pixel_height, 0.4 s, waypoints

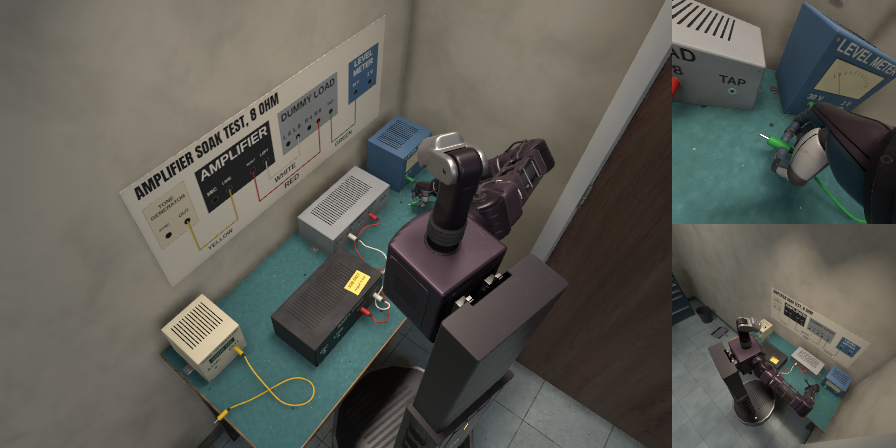R 252 1188 1038, -24 96 -12, -31 4 95, 1, tips 14 29 90, 16 47 91, 6 37 53, -8 35 48, -18 35 43. Base. Camera 1234, -1 78 63, 100 2 0

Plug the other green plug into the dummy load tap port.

R413199085479538496499t503516491i503485490m500501499r499501499l500500499 B500500500
